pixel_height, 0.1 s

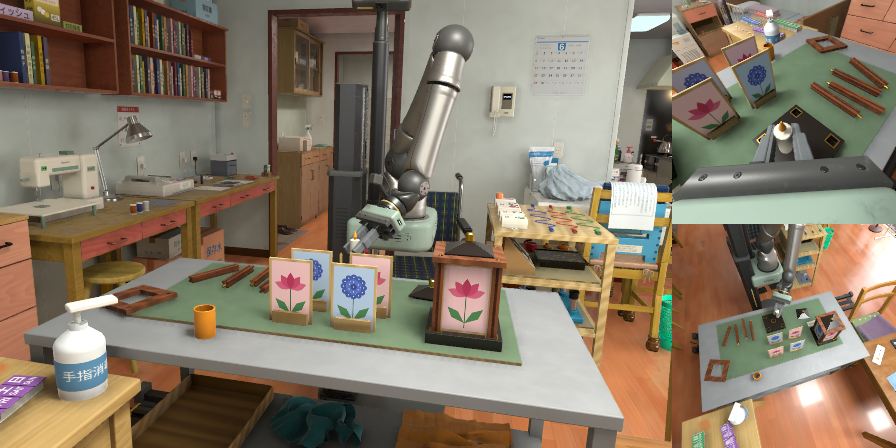R 45 292 1135, -65 59 -47, -59 0 81, 21. Base. Camera 395, 0 20 98, 100 -2 0

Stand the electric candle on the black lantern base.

R340253088500509500495
